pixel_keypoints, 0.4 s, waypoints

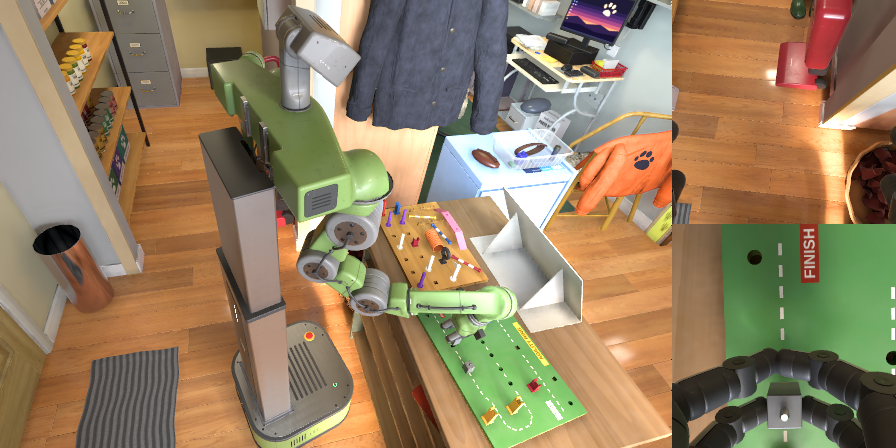R 350 318 1163, -15 51 85, 94 -20 28, 0, tips 18 -8 141, 18 1 139, -18 16 146, -18 -16 145. L -335 -455 1540, -21 28 94, 95 -18 27, 126, tips 18 74 147, 18 -74 147, -18 -74 147, -18 74 147. Base. Camera 1093, 6 -71 -70

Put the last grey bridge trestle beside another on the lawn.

R632644512610665508619661511t500491503i500510504m500494498r500506498 L414298500432323500395328501 B500500500
